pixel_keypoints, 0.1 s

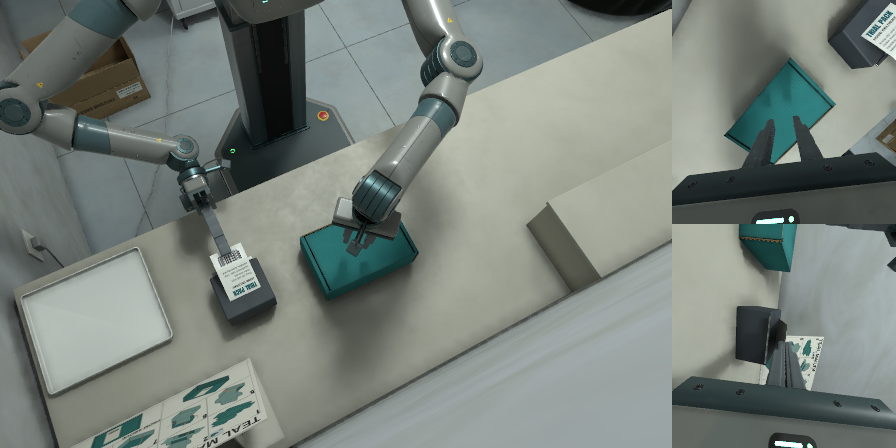R -255 61 1170, 44 89 -16, 11 -23 -97, 0. L 47 36 1146, -10 32 94, -97 -26 -1, 34. Base. Camera 2084, 5 -36 -93

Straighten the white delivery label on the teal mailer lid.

R379452475399523475400522480 L530507493511534491535534495 B500500500
